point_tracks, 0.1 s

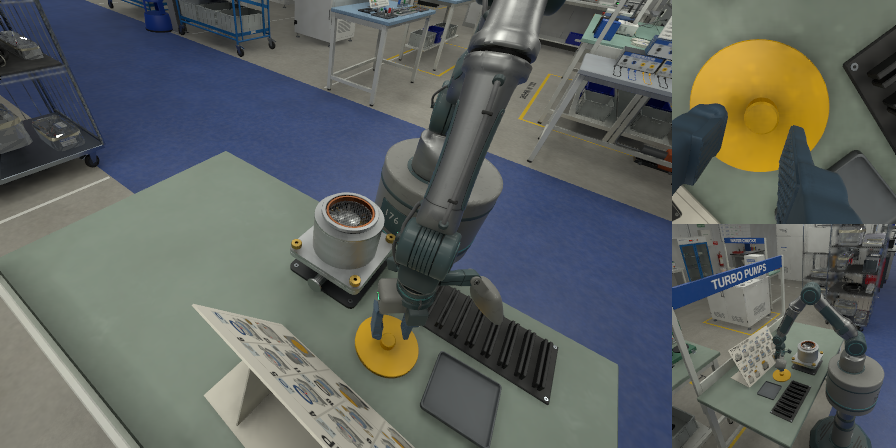R 133 213 626, 0 72 70, 100 -2 2, 42. Base. Camera 647, 10 -72 -69
0: (411.3, 295.7, 0.542)
1: (385.7, 329.0, 0.626)
2: (416.4, 328.2, 0.627)
base: (0.000, 0.000, 0.000)

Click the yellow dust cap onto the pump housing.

0: (410.7, 298.0, 0.549)
1: (385.4, 330.6, 0.632)
2: (415.8, 329.8, 0.633)
